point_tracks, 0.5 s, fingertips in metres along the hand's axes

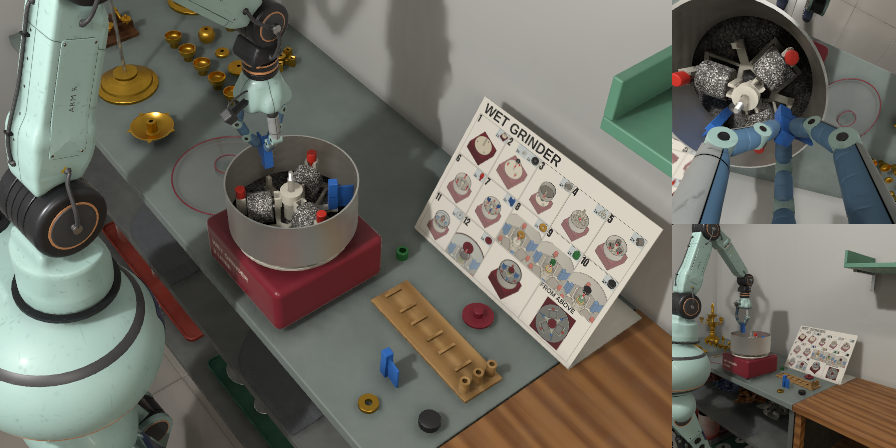R -122 -145 1620, 0 69 73, -46 -65 61, 12, tips 0 -12 145, 13 7 146, -13 7 146. Base. Camera 1365, 0 -69 -73
0: (260.7, 83.6, 1.533)
1: (268.3, 144.4, 1.610)
2: (260.7, 133.5, 1.630)
3 thumb: (0.000, -0.012, 0.145)
4 index: (0.013, 0.007, 0.146)
5 middle: (-0.013, 0.007, 0.146)
base: (0.000, 0.000, 0.000)

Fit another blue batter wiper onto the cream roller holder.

0: (262.4, 88.8, 1.563)
1: (270.4, 147.0, 1.642)
2: (261.5, 138.5, 1.658)
3 thumb: (0.000, 0.004, 0.136)
4 index: (-0.015, -0.006, 0.126)
5 middle: (0.016, -0.004, 0.126)
